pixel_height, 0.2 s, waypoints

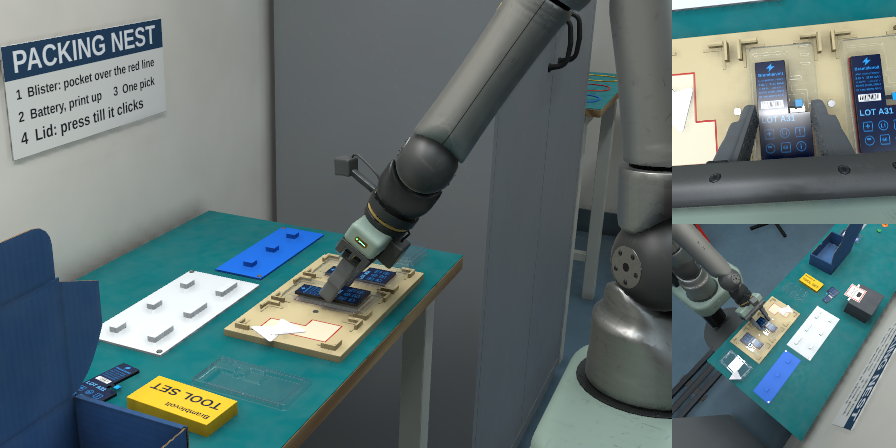R 8 492 1126, -48 84 24, 44 0 90, 48. Camera 527, 0 34 94, 100 -1 0

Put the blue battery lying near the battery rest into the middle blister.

R338283034500500500515
